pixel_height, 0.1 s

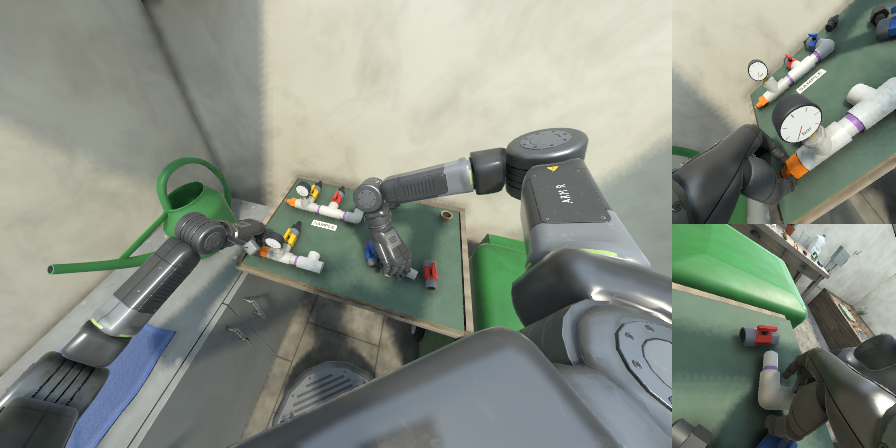R 153 550 314, 0 100 0, 57 0 -82, 38, tips 15 11 124, 15 83 125, 6 44 74, -10 40 66, -21 39 60. L -225 558 376, 0 100 0, -36 0 -93, 6, tips 15 -31 124, 16 -59 126, 6 -45 62, -10 -43 56, -22 -41 51. Base. Head -20 49. Camera 598, 0 76 65, 100 0 0

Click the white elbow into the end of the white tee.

R390266042500500500501t500500500i500500500m500500500r500500500l500500500 L260248039500500500494t502483494i503517494m500500500r500500500l500500500
